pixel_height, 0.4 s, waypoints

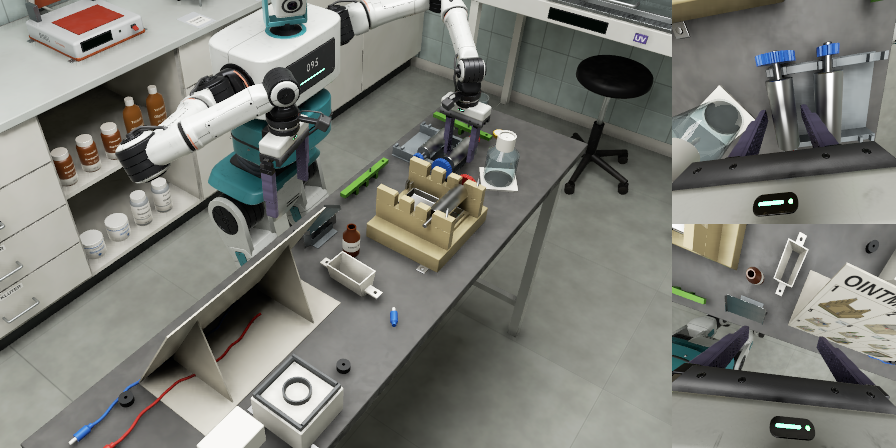R -104 897 1110, 0 100 0, -42 0 -91, 128. L 348 1082 1520, 0 100 0, -79 0 61, 62. Base. Camera 1122, 0 66 75, 100 0 0

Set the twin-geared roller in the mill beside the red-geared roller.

R287192225 L458152039500500500460 B500500500
